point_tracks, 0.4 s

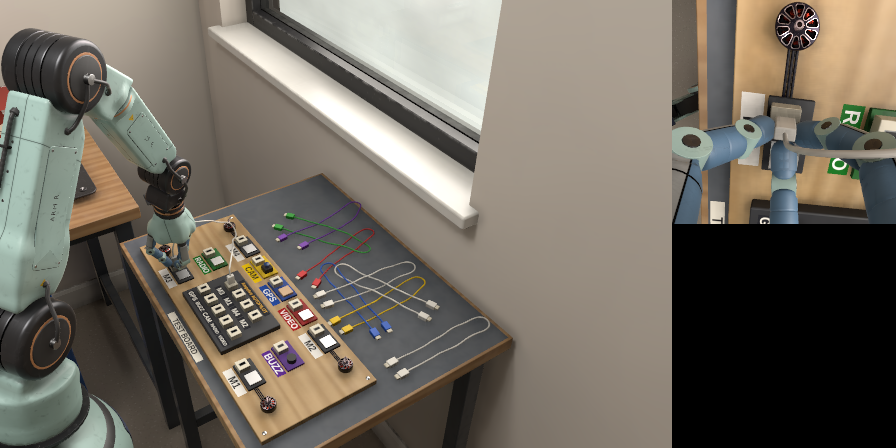R -345 79 1356, -9 72 69, 98 -5 19, 9, tips 0 -15 146, 10 10 145, -7 4 143. Base. Camera 934, 0 -79 -61
0: (169.8, 219.6, 1.273)
1: (167.7, 260.1, 1.353)
2: (181.6, 259.3, 1.359)
3: (0.000, -0.015, 0.146)
4: (0.010, 0.010, 0.145)
5: (-0.007, 0.004, 0.143)
base: (0.000, 0.000, 0.000)

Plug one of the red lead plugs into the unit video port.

0: (168.4, 213.2, 1.263)
1: (163.4, 254.6, 1.342)
2: (183.4, 253.4, 1.350)
3: (0.000, -0.019, 0.147)
4: (0.016, 0.009, 0.147)
5: (-0.016, 0.009, 0.146)
